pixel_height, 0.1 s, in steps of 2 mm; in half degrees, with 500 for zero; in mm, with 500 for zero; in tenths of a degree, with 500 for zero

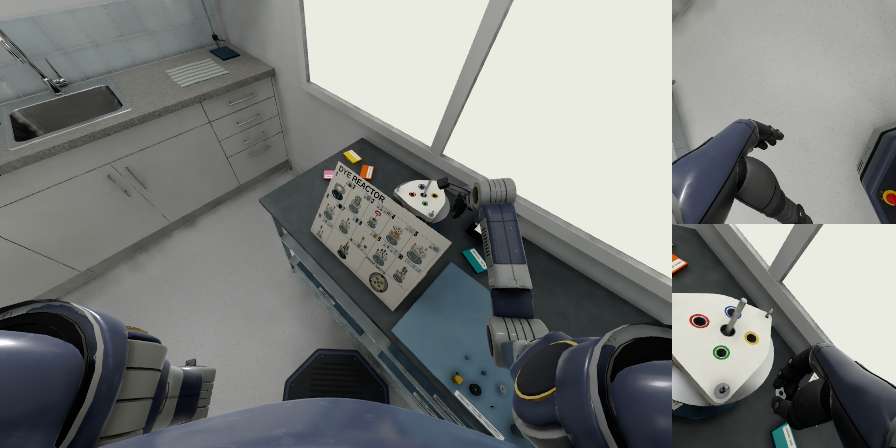R 386 587 450, 0 100 -1, 46 0 89, 8, tips 16 36 124, 23 59 125, 6 59 125, -10 43 56, -22 42 51. L -467 975 -57, 43 81 -40, 71 -57 -41, 96, tips 15 12 123, 21 -106 124, 4 -106 125, -13 -107 122, -28 -104 102. Base. Camera 1570, 0 82 57, 100 0 0

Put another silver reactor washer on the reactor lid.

R452196500501500500492t502516494i498490496m500492496r500500500l500500500 L195403297500500500500 B500500500
